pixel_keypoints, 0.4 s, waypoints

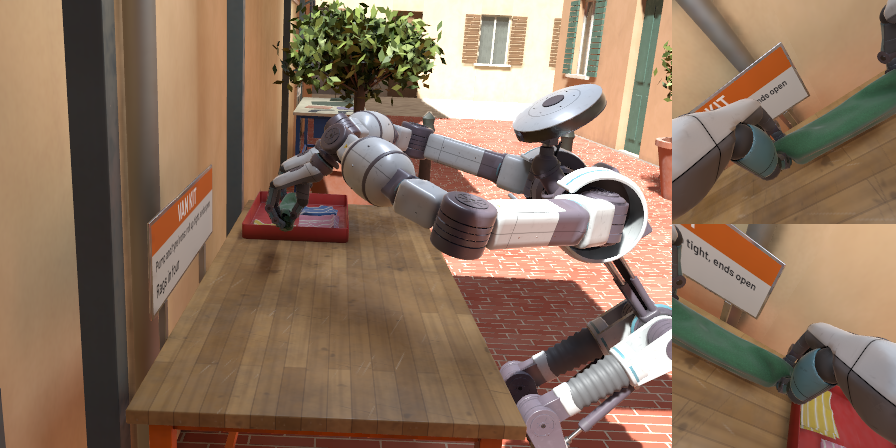R -129 -68 2000, -14 96 26, -99 -15 2, 0, tips 22 50 152, 29 71 154, 6 69 153. L -132 -9 1769, -14 96 25, 99 14 3, 0, tips 22 -51 151, 30 -71 154, 6 -67 153. Base. Camera 1459, 4 -97 -26

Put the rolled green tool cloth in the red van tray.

R452404500449464500443462500t503522491i499486494m500494497 L444426500442493500434492500t502480491i499516494m501505498 B500500500
